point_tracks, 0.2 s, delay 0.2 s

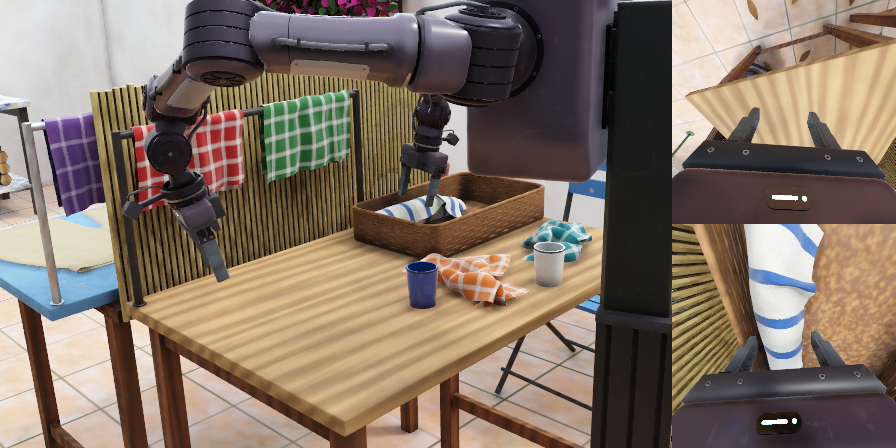R 197 -69 1887, -16 93 33, 67 35 -65, 76. L -198 69 1253, 29 88 38, -39 -25 89, 69. Camera 583, -5 -95 -29
0: (424.9, 148.2, 1.848)
1: (400.8, 188.9, 1.918)
2: (429.9, 201.5, 1.855)
10: (187.7, 199.5, 1.208)
11: (207.6, 256.9, 1.292)
12: (221.1, 273.4, 1.213)

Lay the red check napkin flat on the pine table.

0: (427.3, 135.2, 1.838)
1: (403.0, 176.6, 1.908)
2: (432.3, 188.9, 1.845)
10: (187.7, 199.5, 1.208)
11: (207.6, 257.0, 1.292)
12: (221.0, 273.4, 1.213)
